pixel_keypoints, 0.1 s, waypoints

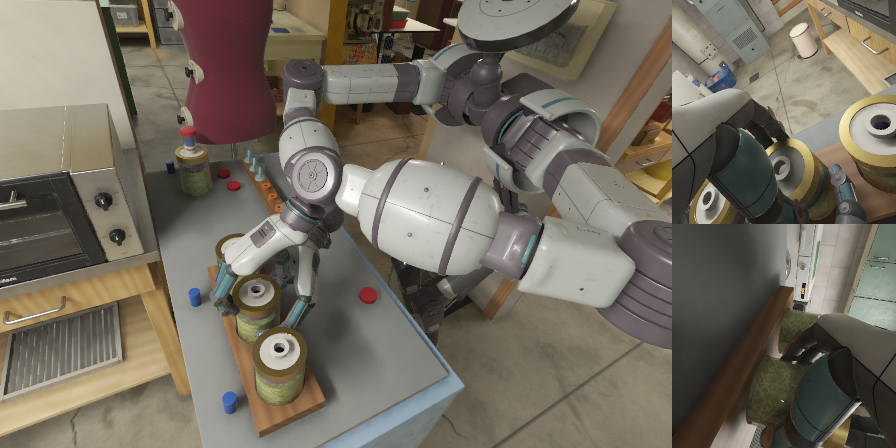R -149 176 693, -83 56 -5, 45 61 -65, 79, tips 22 8 153, 33 108 154, 9 107 154. L -146 124 647, -10 77 64, 82 -30 49, 78, tips 22 -7 154, 33 -106 155, 9 -106 154. Camera 673, 11 -76 -64

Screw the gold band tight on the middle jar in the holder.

R475580500418608494431657506t501530497i499485499m499485498 L416530499443600473396600528t501466496i499517499m500517497
